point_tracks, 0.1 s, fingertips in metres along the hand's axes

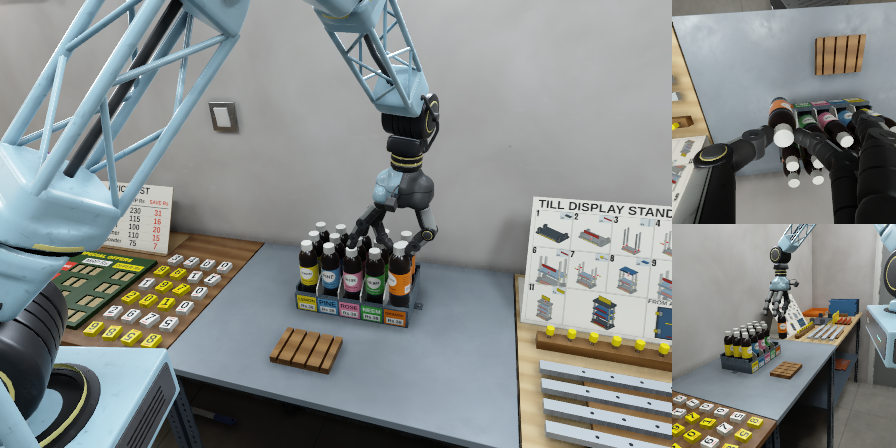R 134 44 907, 0 87 49, -90 -21 39, 21, tips 0 -24 175, 30 97 176, 0 20 177, -30 95 176. Base. Camera 717, -6 -88 -47
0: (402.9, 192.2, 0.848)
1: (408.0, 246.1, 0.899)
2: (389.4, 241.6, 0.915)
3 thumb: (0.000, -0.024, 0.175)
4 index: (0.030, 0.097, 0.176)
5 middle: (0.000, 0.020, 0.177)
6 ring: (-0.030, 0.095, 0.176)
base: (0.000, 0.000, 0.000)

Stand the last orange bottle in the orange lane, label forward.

0: (401.7, 186.1, 0.865)
1: (403.8, 238.0, 0.921)
2: (391.3, 237.6, 0.922)
3 thumb: (0.000, -0.011, 0.171)
4 index: (0.030, 0.096, 0.176)
5 middle: (0.000, 0.001, 0.170)
